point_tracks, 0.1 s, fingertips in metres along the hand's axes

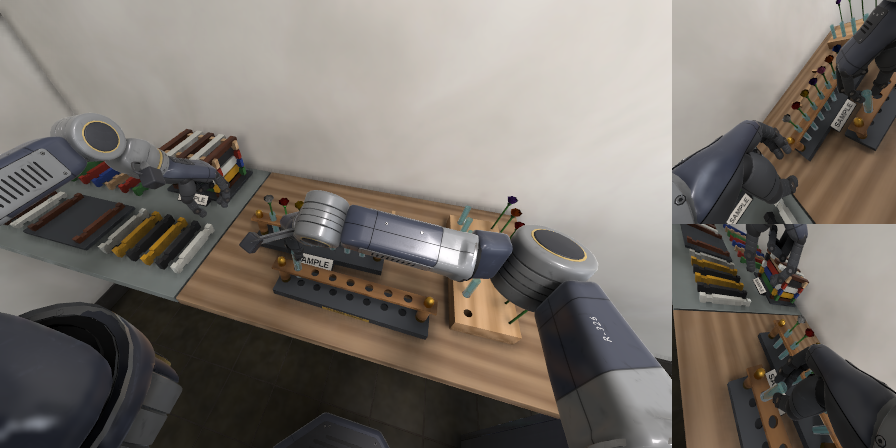R -91 63 587, -5 69 73, -41 -68 61, 10, tips 14 34 124, 24 60 126, 6 59 125, -10 40 62, -21 40 57. L -279 -40 590, 0 68 73, -66 55 -52, 32, tips 14 -23 124, 24 -70 125, 6 -70 125, -10 -40 66, -22 -39 59. Base. Camera 631, 0 -68 -73
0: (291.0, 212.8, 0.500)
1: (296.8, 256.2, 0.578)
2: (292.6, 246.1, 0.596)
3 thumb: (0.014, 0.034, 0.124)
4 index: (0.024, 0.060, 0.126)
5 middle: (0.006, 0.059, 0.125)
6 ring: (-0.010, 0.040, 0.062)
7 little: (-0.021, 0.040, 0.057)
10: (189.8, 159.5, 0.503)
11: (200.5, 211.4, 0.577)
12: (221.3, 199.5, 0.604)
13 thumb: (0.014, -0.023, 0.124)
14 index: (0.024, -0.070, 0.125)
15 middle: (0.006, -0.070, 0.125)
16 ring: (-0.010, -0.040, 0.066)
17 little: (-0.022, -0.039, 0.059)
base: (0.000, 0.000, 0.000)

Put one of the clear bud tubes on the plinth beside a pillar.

0: (293.0, 222.4, 0.520)
1: (297.4, 261.3, 0.601)
2: (294.7, 254.7, 0.613)
3 thumb: (0.016, 0.038, 0.123)
4 index: (0.023, 0.056, 0.125)
5 middle: (0.006, 0.058, 0.124)
10: (189.8, 159.4, 0.503)
11: (200.6, 211.3, 0.577)
12: (221.3, 199.5, 0.604)
16 ring: (-0.010, -0.040, 0.065)
17 little: (-0.021, -0.039, 0.059)
